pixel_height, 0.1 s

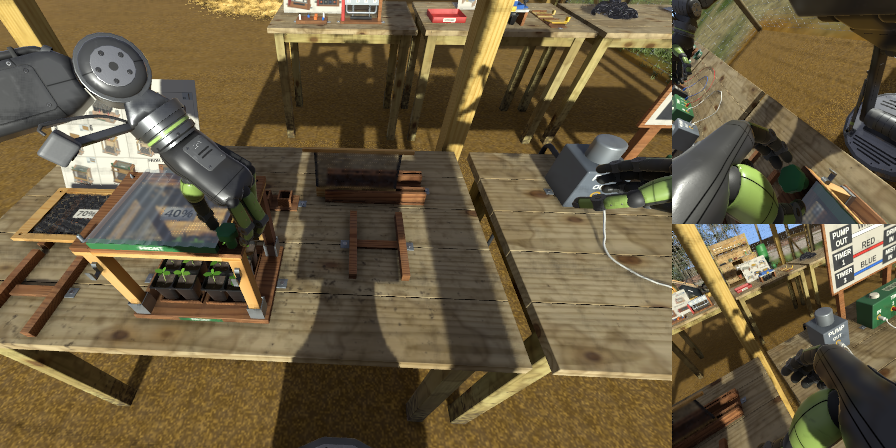R 376 292 338, -55 58 59, 73 0 68, 79, tips 15 0 124, 21 94 125, 4 94 125, -12 93 122, -28 95 107. L -155 338 297, -5 100 2, -94 -5 35, 42, tips 15 -18 124, 24 -75 125, 6 -75 125, -10 -40 66, -22 -39 60. Base. Head 2 48. Camera 609, 0 74 67, 100 0 0

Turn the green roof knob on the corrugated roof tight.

R596186316500500500501t500501500i500500500m501500500r500500500l500500500 L227227273502447498499t500501500i501499500m500501500r500500500l500500500 B500500500
